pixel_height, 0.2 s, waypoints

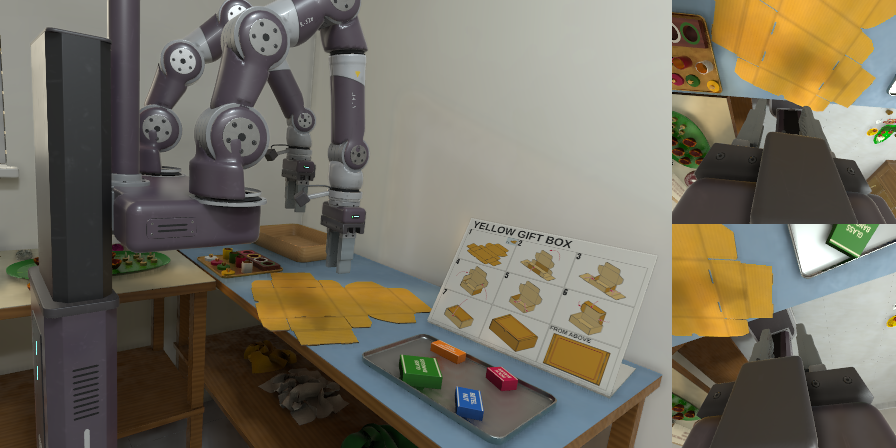R 25 243 866, 0 100 -1, 48 0 -88, 35. L -95 176 1163, 0 100 -1, 52 0 -86, 49. Base. Camera 435, 2 18 98, 100 -9 0

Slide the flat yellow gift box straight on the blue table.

R327281144501508499486 L291219213501506500489 B500500500
